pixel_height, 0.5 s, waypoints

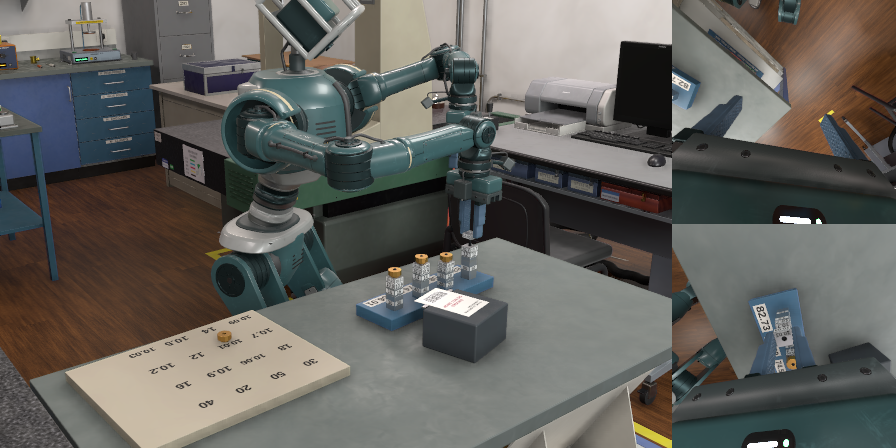R 275 545 1561, -1 100 1, 66 1 -75, 23. L 296 469 1878, 0 100 0, 41 0 91, 110. Base. Camera 678, 0 32 95, 100 1 0

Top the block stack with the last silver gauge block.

R470238113500500500496 L459157210 B500500500
